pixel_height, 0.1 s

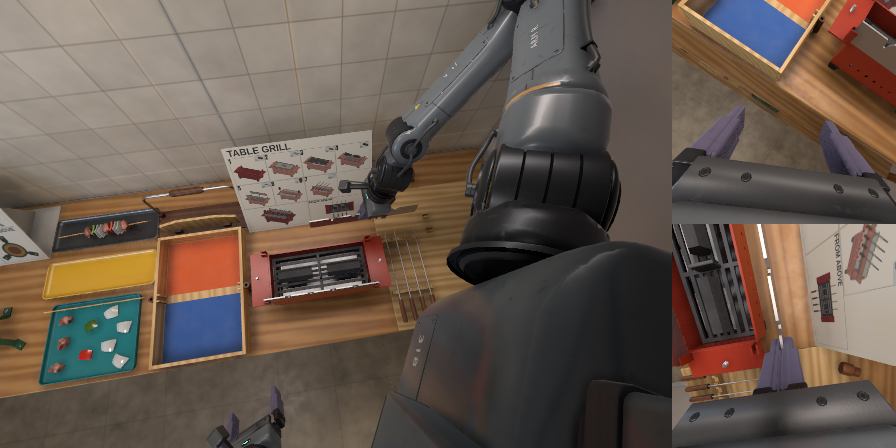R 77 748 320, -21 98 -3, -16 0 99, 3. L -180 751 -145, -24 84 49, 85 -6 52, 94. Base. Head -69 69. Camera 933, 0 93 36, 100 0 0

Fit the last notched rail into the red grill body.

R347220196500500500497 L254407181 B500500500
